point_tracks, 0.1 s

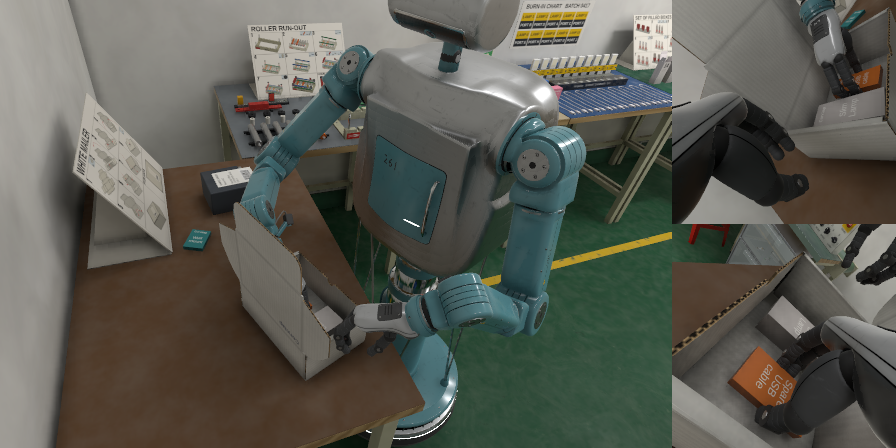R -101 181 965, -7 78 62, 64 51 -58, 45, tips 15 16 124, 21 77 125, 4 77 125. L 43 219 782, -27 74 62, 95 30 7, 29, tips 15 -25 124, 21 -69 125, 4 -69 125. Base. Camera 766, 7 -78 -62
0: (289.3, 265.8, 0.891)
1: (281.0, 296.0, 0.984)
2: (298.0, 314.2, 0.946)
3: (0.015, 0.016, 0.124)
4: (0.021, 0.077, 0.125)
5: (0.004, 0.077, 0.125)
10: (381.8, 303.4, 0.708)
11: (372.0, 349.0, 0.784)
12: (345.9, 341.3, 0.780)
13: (0.015, -0.025, 0.124)
14: (0.021, -0.069, 0.125)
15: (0.004, -0.069, 0.125)
base: (0.000, 0.000, 0.000)

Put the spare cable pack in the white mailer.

0: (289.5, 265.6, 0.893)
1: (280.6, 295.4, 0.987)
2: (298.6, 314.5, 0.947)
3: (0.015, 0.014, 0.124)
4: (0.021, 0.079, 0.126)
5: (0.004, 0.079, 0.125)
13: (0.015, -0.024, 0.124)
